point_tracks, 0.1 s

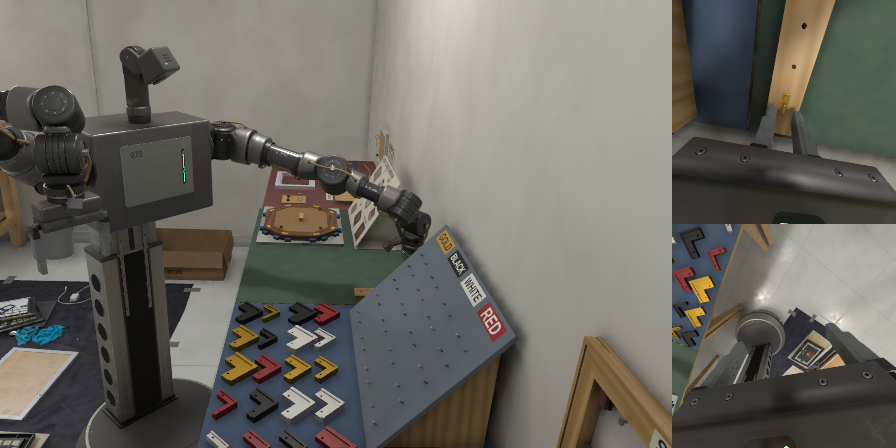R -507 66 1049, -5 93 37, -67 25 -70, 110. L 229 185 1707, -5 93 37, -4 -37 93, 22. Base. Camera 1643, 5 -93 -37
0: (65.7, 198.6, 1.005)
1: (106.4, 247.7, 1.095)
2: (38.9, 267.0, 1.003)
10: (411.3, 247.1, 1.662)
11: (406.3, 278.5, 1.726)
12: (408.5, 284.8, 1.688)
base: (0.000, 0.000, 0.000)

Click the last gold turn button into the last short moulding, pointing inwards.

0: (65.8, 198.6, 1.005)
1: (106.4, 247.7, 1.095)
2: (38.9, 267.0, 1.003)
10: (408.4, 250.2, 1.666)
11: (403.7, 282.0, 1.726)
12: (405.5, 287.1, 1.695)
